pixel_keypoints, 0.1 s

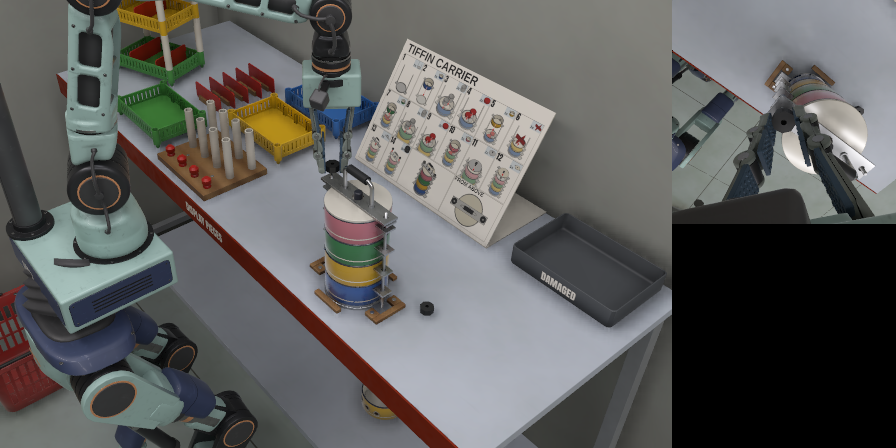R -6 -114 1337, 1 78 63, 100 -3 2, 24. Base. Camera 1011, 0 -78 -63

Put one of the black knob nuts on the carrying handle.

R495317501490406502501405501 B500500500
